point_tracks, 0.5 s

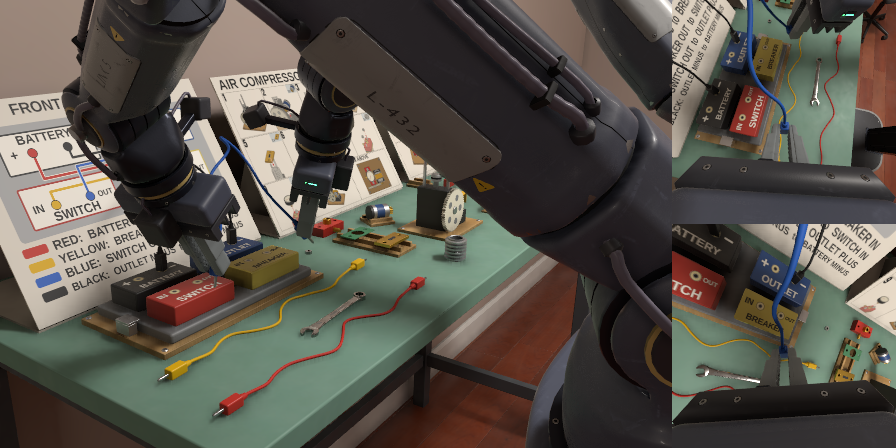R -40 0 904, -17 77 62, 13 -60 79, 11. L -137 40 732, 23 65 72, 89 16 -42, 11. Base. Camera 374, 0 -95 -30
0: (319.0, 149.1, 0.830)
1: (303.4, 229.8, 0.892)
2: (307.1, 216.1, 0.916)
10: (165.8, 183.5, 0.645)
11: (222.0, 262.0, 0.725)
12: (199.3, 257.0, 0.738)
base: (0.000, 0.000, 0.000)

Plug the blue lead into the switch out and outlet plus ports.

0: (296.1, 143.8, 0.829)
1: (264.2, 214.7, 0.897)
2: (271.6, 207.9, 0.912)
10: (145.9, 178.1, 0.663)
11: (202.1, 245.4, 0.753)
12: (187.5, 242.7, 0.761)
